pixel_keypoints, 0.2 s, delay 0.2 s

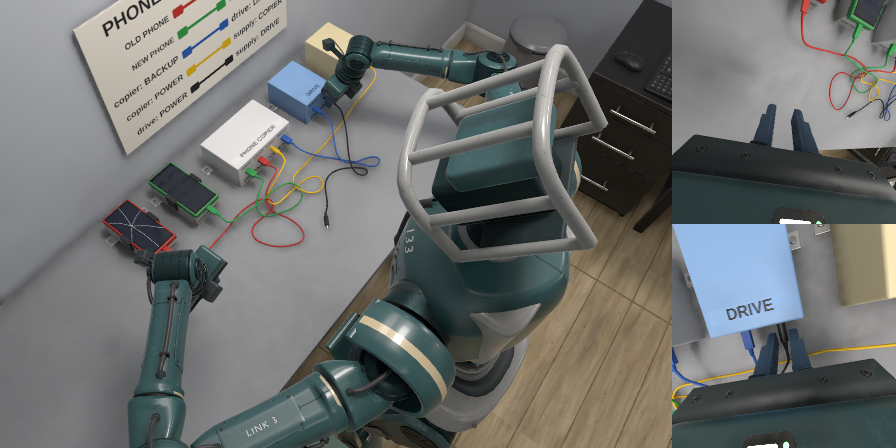R -11 -323 1448, -31 31 90, 60 -67 44, 17. L -240 116 1043, 1 22 98, 58 -80 18, 23. Base. Camera 1122, 5 -52 -85

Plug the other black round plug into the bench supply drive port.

R511275498491320496500306499 L356579500 B500500500
